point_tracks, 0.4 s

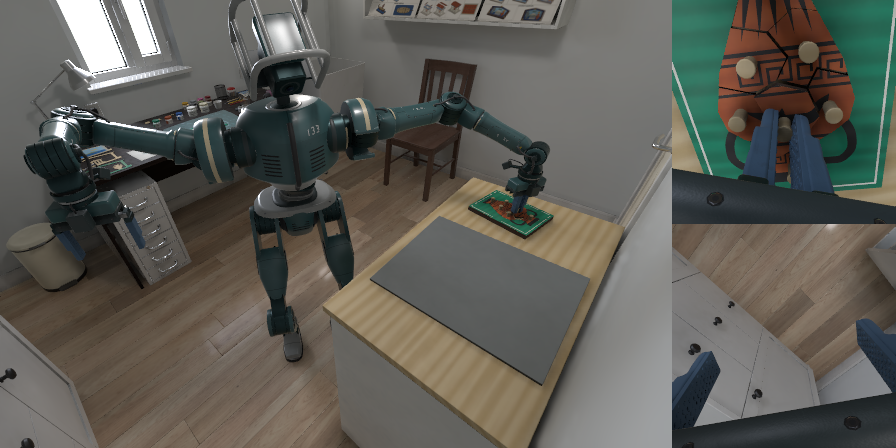R -480 50 702, 5 79 61, 97 -19 16, 110. L 629 -53 1144, 5 79 62, 96 -21 19, 11. Base. Camera 732, -5 -79 -61
0: (79.6, 199.7, 0.629)
1: (75.7, 252.9, 0.691)
2: (141.7, 240.6, 0.713)
10: (527.0, 177.5, 1.070)
11: (520.1, 206.8, 1.147)
12: (512.4, 208.5, 1.141)
base: (0.000, 0.000, 0.000)

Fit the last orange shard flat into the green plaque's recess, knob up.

10: (526.1, 179.6, 1.076)
11: (518.2, 209.0, 1.151)
12: (513.1, 210.2, 1.147)
